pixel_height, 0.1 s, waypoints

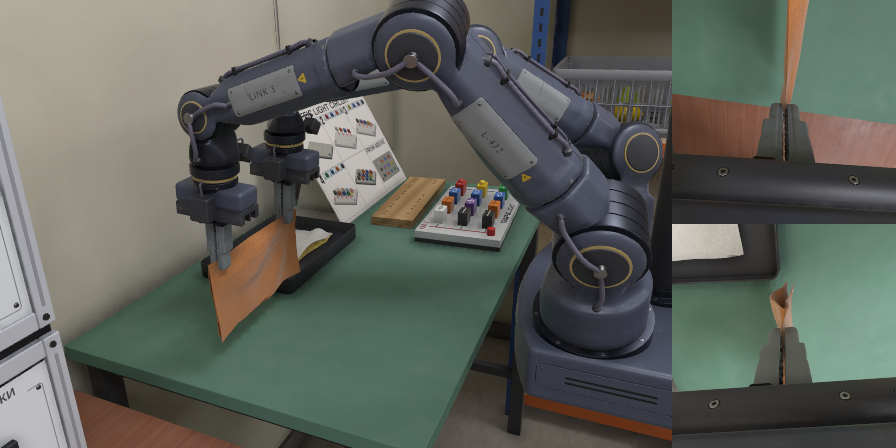R -106 372 995, -7 100 3, 91 8 -41, 2. L -189 374 821, -6 100 3, 91 7 -41, 2. Base. Camera 550, -2 37 93, 100 4 0

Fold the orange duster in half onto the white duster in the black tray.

R286198188503501505501 L226238187503500506501 B500500500
